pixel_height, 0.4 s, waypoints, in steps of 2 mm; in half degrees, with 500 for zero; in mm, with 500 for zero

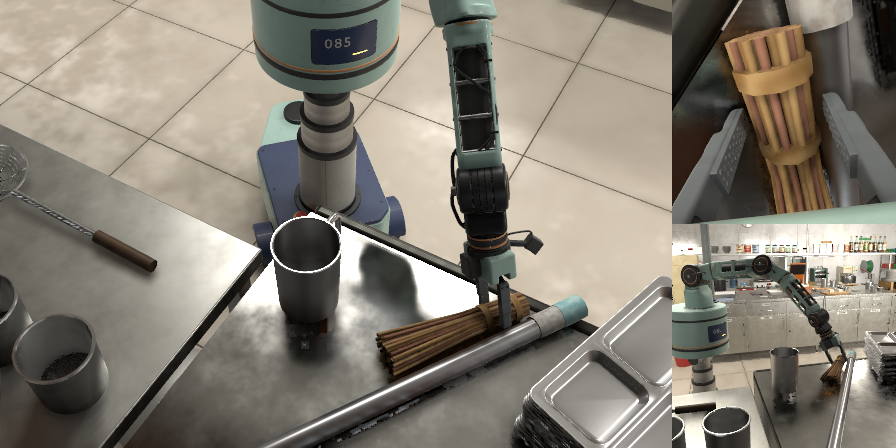R 268 1062 685, 17 88 -44, 33 -47 -82, 57. Camera 1889, 0 77 64, 100 0 0

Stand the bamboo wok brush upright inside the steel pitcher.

R493315413500500500491
